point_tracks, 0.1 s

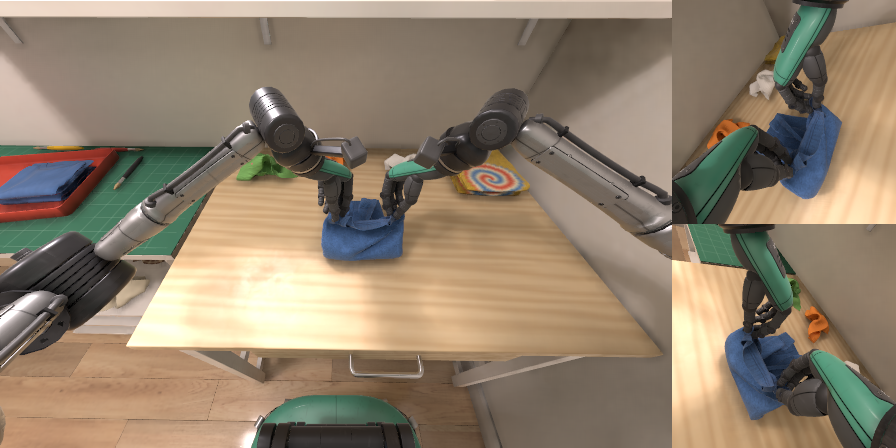R 126 -20 453, 0 79 61, -58 -50 65, 0, tips 16 49 123, 21 64 124, 4 61 125, -12 58 121, -28 60 109. L -1 -18 453, 0 80 60, -57 50 -66, 0, tips 15 -45 125, 22 -60 125, 4 -59 126, -13 -52 121, -27 -54 110. Base. Head 0 38. Camera 454, 0 -66 -76
0: (409.5, 154.9, 0.380)
1: (401.2, 215.3, 0.447)
2: (393.7, 210.6, 0.460)
3: (0.016, 0.049, 0.123)
4: (0.021, 0.064, 0.124)
5: (0.004, 0.061, 0.125)
6: (-0.012, 0.058, 0.121)
7: (-0.028, 0.060, 0.109)
10: (334.6, 155.8, 0.380)
11: (331.9, 216.3, 0.446)
12: (337.5, 211.6, 0.459)
13: (0.015, -0.045, 0.125)
14: (0.022, -0.060, 0.125)
15: (0.004, -0.059, 0.126)
16: (-0.013, -0.052, 0.121)
17: (-0.027, -0.054, 0.110)
base: (0.000, 0.000, 0.000)
head: (0.001, 0.663)

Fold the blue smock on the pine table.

0: (409.9, 155.1, 0.379)
1: (401.5, 215.6, 0.446)
2: (394.0, 210.9, 0.458)
3: (0.019, 0.073, 0.109)
4: (0.020, 0.050, 0.120)
5: (0.004, 0.052, 0.121)
6: (-0.012, 0.059, 0.122)
10: (334.8, 155.9, 0.379)
11: (332.0, 216.6, 0.445)
12: (337.7, 211.8, 0.458)
13: (0.019, -0.078, 0.109)
14: (0.020, -0.042, 0.118)
15: (0.004, -0.048, 0.122)
base: (0.003, 0.000, 0.000)
